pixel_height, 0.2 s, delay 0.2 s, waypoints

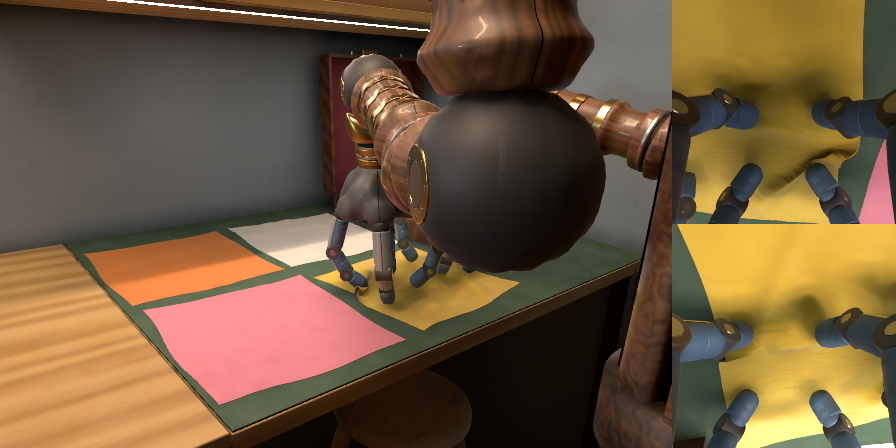R 185 299 848, -14 98 -11, -98 -12 13, 74, tips 0 -47 179, 47 0 179, 0 47 178, -47 0 179. L 88 301 751, 15 98 11, -11 13 -99, 65, tips 0 44 178, 41 0 177, 0 -41 177, -41 0 177. Base. Camera 324, 1 28 96, 100 -3 0

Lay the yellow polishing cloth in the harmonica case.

R440258022500500501501t500499501i500500500m500500500r498500501 L388278022501501500511t500505502i505500502m500495502r494500502 B499501500
